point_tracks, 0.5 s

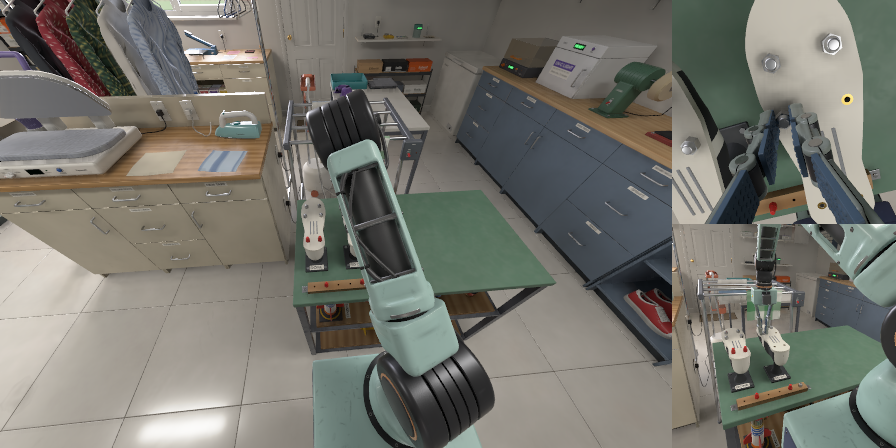R 40 -54 869, -1 67 74, 100 -3 4, 13. Base. Camera 782, 0 -67 -74
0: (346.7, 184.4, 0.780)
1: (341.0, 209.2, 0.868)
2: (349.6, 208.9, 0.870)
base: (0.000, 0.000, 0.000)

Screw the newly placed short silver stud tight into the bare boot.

0: (346.4, 184.3, 0.780)
1: (339.0, 209.2, 0.868)
2: (351.6, 208.9, 0.870)
